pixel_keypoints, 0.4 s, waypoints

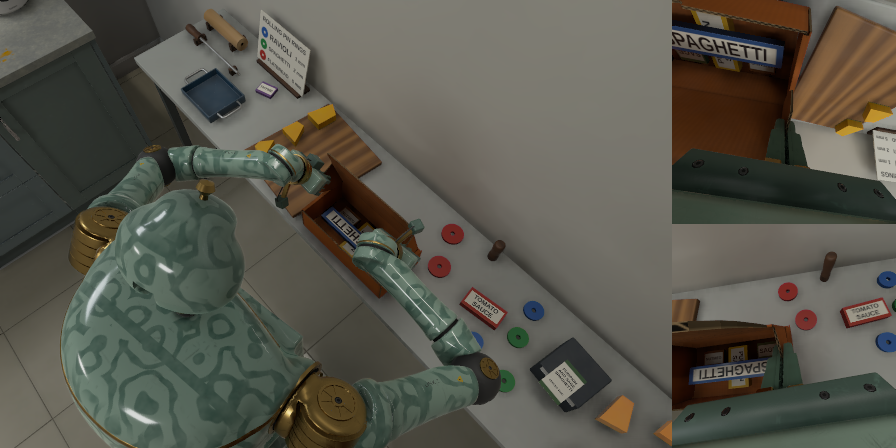R 161 62 1162, 41 2 91, 73 59 -34, 2. L -29 -118 1259, 44 4 89, -64 -69 35, 2. Base. Camera 1227, -1 -47 -88

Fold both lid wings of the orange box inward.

R532566527557545512561552515 L455455519482443509485448511 B500500500
